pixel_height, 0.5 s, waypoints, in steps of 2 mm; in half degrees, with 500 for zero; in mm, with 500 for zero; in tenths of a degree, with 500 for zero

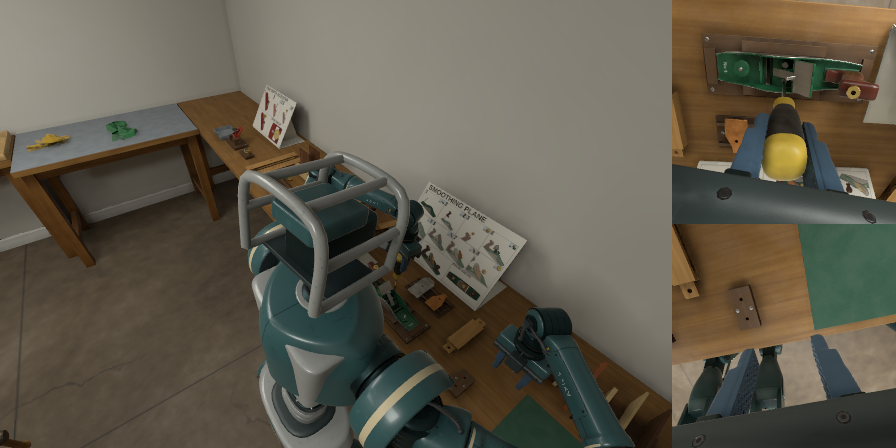R 409 758 354, -1 100 1, 57 1 -82, 50. L 207 767 707, 0 100 1, -43 -1 90, 29. Base. Camera 1826, 0 65 76, 100 0 0

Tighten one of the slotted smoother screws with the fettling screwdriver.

R508372534 L399262532499582500472 B500500500
